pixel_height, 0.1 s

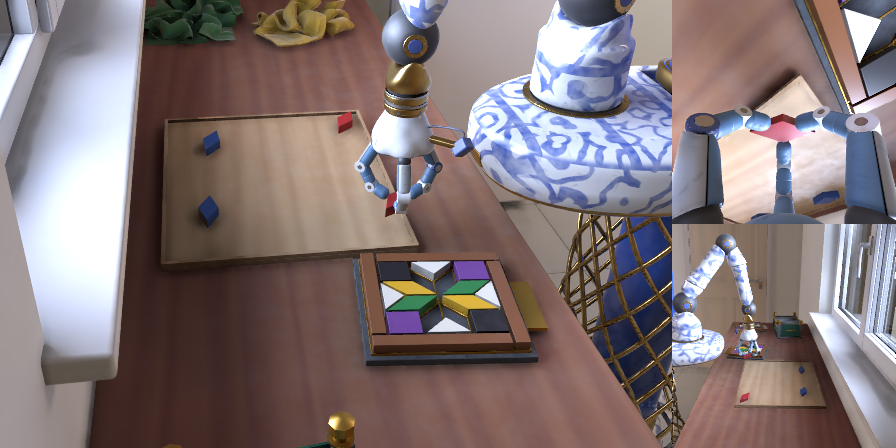R 107 606 1005, 0 100 0, -86 0 -51, 31, tips 0 -25 132, 19 11 132, -20 11 132. Base. Camera 667, 1 54 84, 100 -3 0

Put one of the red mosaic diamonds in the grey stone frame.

R413220060499493500485t500501499i497499499m503498499 B500500500
